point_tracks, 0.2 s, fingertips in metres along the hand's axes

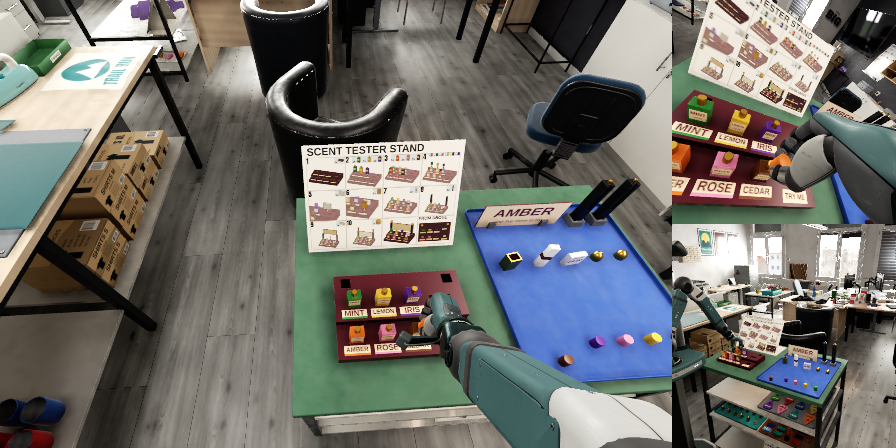R 185 210 659, -15 56 81, 36 -73 58, 12, tips 15 35 123, 20 61 125, 3 62 125. Base. Head 87 53. Camera 776, 0 -61 -80
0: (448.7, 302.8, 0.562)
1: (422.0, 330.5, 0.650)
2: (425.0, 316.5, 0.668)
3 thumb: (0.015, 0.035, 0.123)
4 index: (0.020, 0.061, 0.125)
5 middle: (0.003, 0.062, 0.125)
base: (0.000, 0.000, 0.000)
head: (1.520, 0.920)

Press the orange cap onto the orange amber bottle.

0: (414.5, 299.4, 0.562)
1: (393.1, 326.1, 0.652)
2: (394.4, 317.1, 0.664)
3 thumb: (0.018, 0.059, 0.112)
4 index: (0.020, 0.044, 0.117)
5 middle: (0.004, 0.052, 0.121)
